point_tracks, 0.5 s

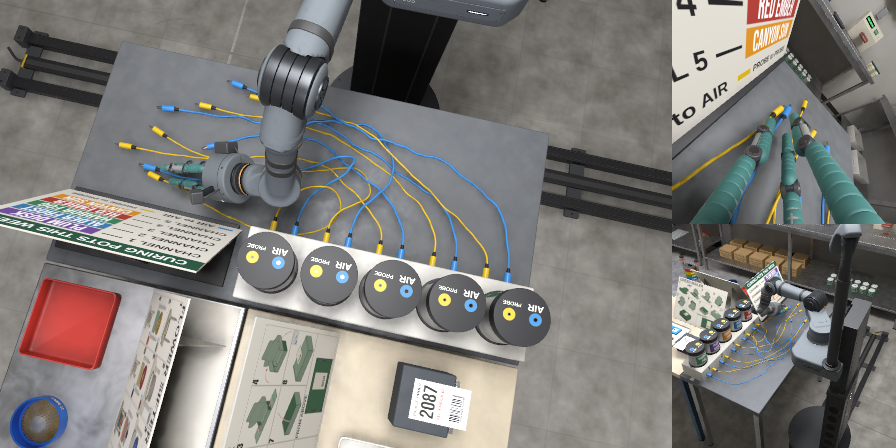R -356 -114 1047, -85 -12 51, -46 -30 -84, 26. Base. Camera 1058, 3 -20 -98
0: (212.3, 175.0, 0.985)
1: (180.8, 175.2, 1.066)
2: (165.1, 166.9, 1.027)
base: (0.000, 0.000, 0.000)

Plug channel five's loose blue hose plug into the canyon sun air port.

0: (215.2, 173.7, 0.996)
1: (183.9, 173.9, 1.077)
2: (168.4, 165.6, 1.038)
